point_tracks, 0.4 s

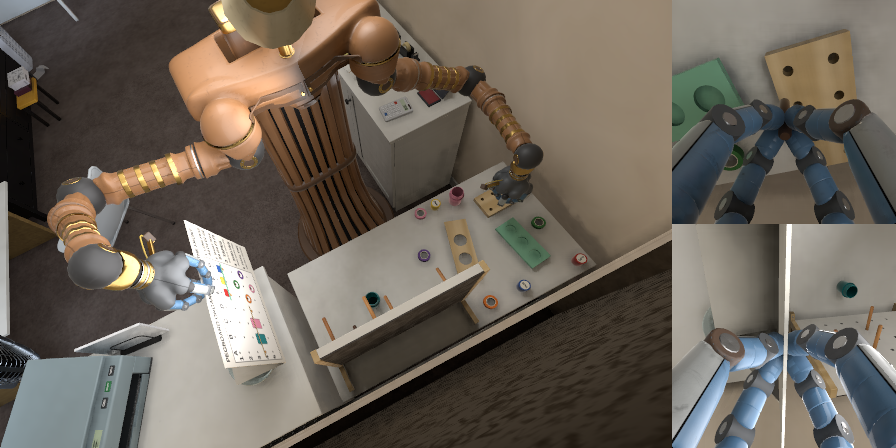R -335 160 868, 35 30 89, 89 18 -41, 3, tips 0 -10 178, 12 0 178, 1 12 178, -11 0 178. L 655 -99 1334, 17 40 90, -82 -46 36, 8, tips 0 15 179, 13 0 180, 0 -13 179, -14 1 179. Base. Camera 2141, -17 -40 -90
0: (165.9, 278.7, 0.761)
1: (200.0, 284.7, 0.872)
2: (206.5, 287.0, 0.863)
3: (0.000, -0.010, 0.178)
4: (0.012, 0.000, 0.178)
5: (0.001, 0.012, 0.178)
6: (-0.011, 0.000, 0.178)
10: (511.9, 181.8, 1.226)
11: (499.2, 196.0, 1.339)
12: (506.3, 199.1, 1.329)
13: (0.000, 0.015, 0.179)
14: (0.013, 0.000, 0.180)
15: (0.000, -0.013, 0.179)
16: (-0.014, 0.001, 0.179)
base: (0.000, 0.000, 0.000)

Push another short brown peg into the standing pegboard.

0: (165.6, 279.3, 0.760)
1: (200.2, 285.3, 0.871)
2: (205.9, 287.3, 0.863)
3: (-0.001, 0.008, 0.165)
4: (-0.005, -0.011, 0.167)
5: (-0.009, -0.006, 0.167)
6: (0.009, 0.007, 0.165)
10: (494.6, 198.3, 1.210)
11: (486.0, 213.6, 1.318)
12: (491.0, 216.0, 1.309)
13: (0.000, 0.011, 0.176)
14: (0.005, 0.000, 0.176)
15: (0.000, -0.006, 0.175)
16: (-0.006, 0.000, 0.175)
base: (0.000, 0.000, 0.001)
